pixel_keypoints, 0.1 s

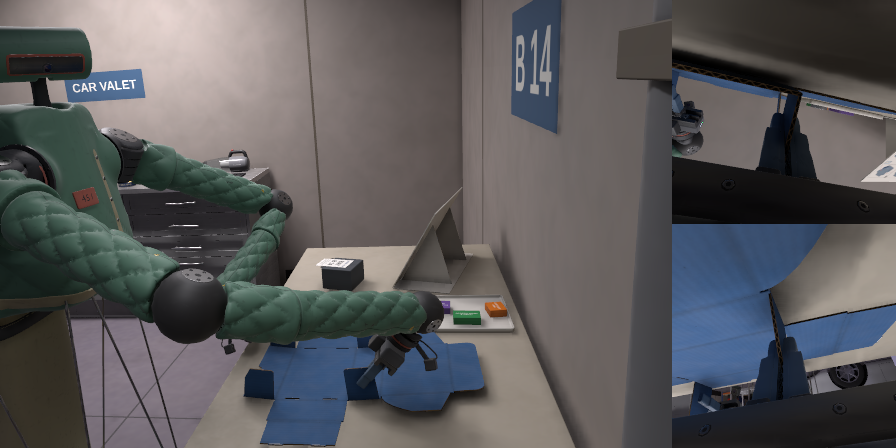R 61 343 1226, -58 76 28, -13 26 -96, 2. L -137 297 1496, 96 29 -5, 13 -26 96, 2. Base. Camera 1497, -7 -97 -25

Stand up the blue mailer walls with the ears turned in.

R549665499523725497522731502 L410633494451660496450663501 B500500500
